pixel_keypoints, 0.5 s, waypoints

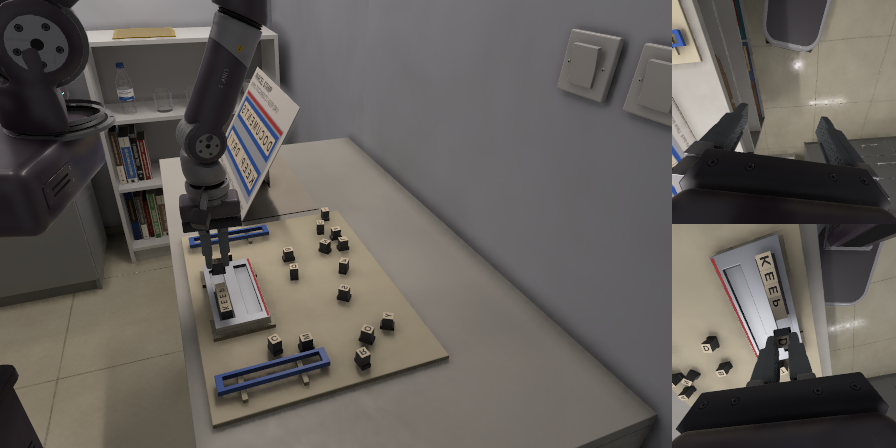R -212 61 825, -2 86 51, -96 12 -25, 17. L -561 -149 917, -2 86 51, -100 3 -8, 94. Base. Camera 1381, 2 -86 -51

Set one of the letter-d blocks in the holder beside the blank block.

R373476507390561507371566506 L199295500187387500247385500 B500500500
